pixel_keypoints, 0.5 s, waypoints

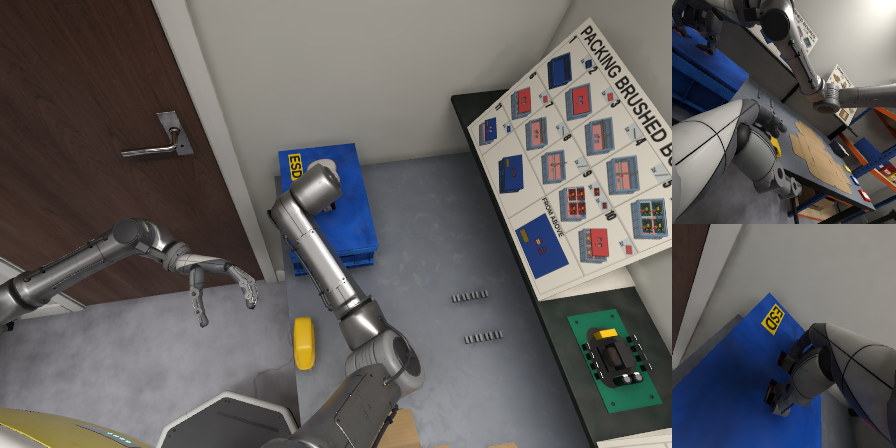R -26 -71 999, 18 43 88, -11 -88 45, 11, tips 16 28 122, 19 63 124, 7 48 68, -11 46 61. L -222 175 831, 37 89 -25, -92 33 -19, 81, tips 11 -3 134, 25 -99 136, 6 -100 136, -11 -100 132. Base. Camera 1766, 0 -48 -88

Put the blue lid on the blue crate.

R477417505489467503488447506t499496500i499503500m500500500r500500500 L373547500364642499415613501t500500500i500499500m500499500r500500500 B500500500
